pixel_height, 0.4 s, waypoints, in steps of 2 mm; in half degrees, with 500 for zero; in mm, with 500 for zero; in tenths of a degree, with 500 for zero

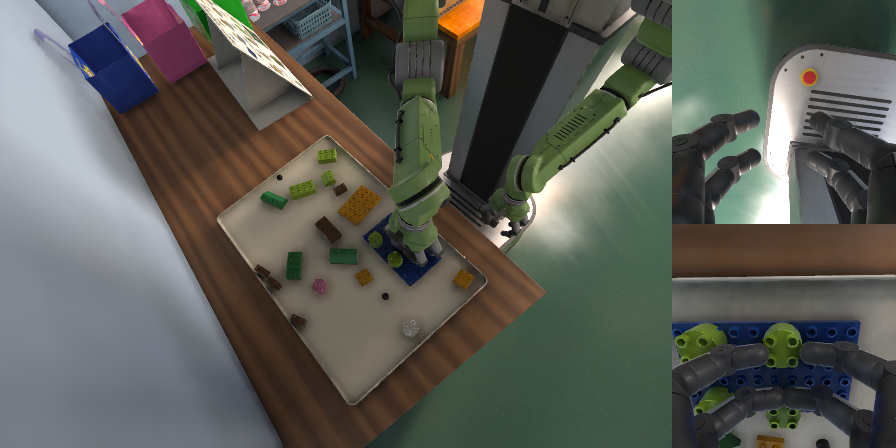R 44 731 287, -2 100 3, 64 4 -77, 21, tips 18 -18 129, 18 19 130, -18 6 128, -18 -7 127. L 313 957 433, 0 100 0, -71 0 70, 40, tips 18 28 146, 18 -28 146, -18 -28 146, -18 28 146. Base. Camera 1516, -15 89 43, 99 17 0

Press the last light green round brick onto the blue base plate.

R409242402500500501504t500499499i500501501m500502500r500498500 L498221280500500500501t500500500i500499500m500499500r500501500 B500500500
